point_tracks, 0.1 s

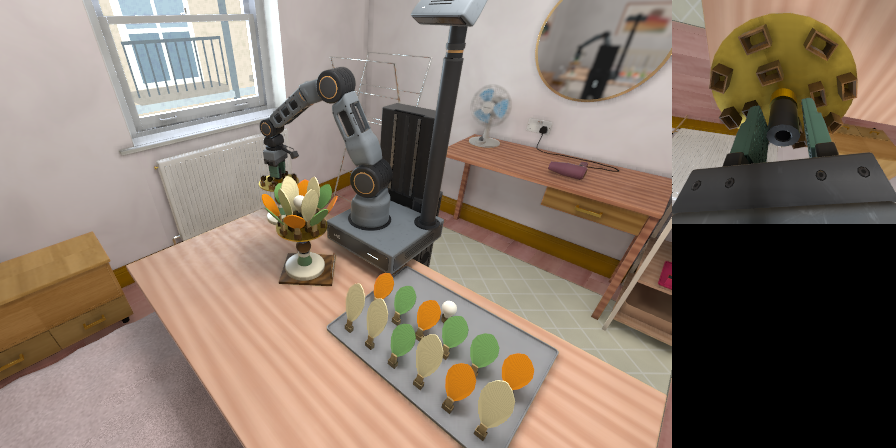R -240 -214 1360, 2 84 54, -39 51 -77, 38. Base. Camera 1573, -1 -84 -54
0: (273.3, 142.8, 1.295)
1: (280.6, 168.4, 1.382)
2: (273.3, 173.8, 1.337)
base: (0.000, 0.000, 0.000)

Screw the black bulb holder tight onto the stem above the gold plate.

0: (273.3, 142.8, 1.294)
1: (279.3, 168.3, 1.383)
2: (274.5, 174.0, 1.336)
